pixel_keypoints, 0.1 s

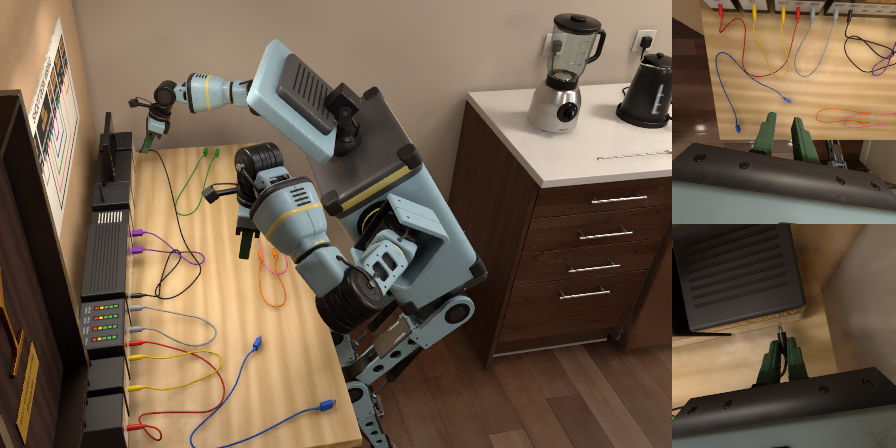R -626 -250 2196, -45 77 44, -23 -58 78, 11. L -187 50 1373, -20 79 57, -2 -59 81, 23. Base. Camera 1184, 5 -80 -59

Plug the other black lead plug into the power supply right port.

R320341500308388502308384498 L416464500 B500500500
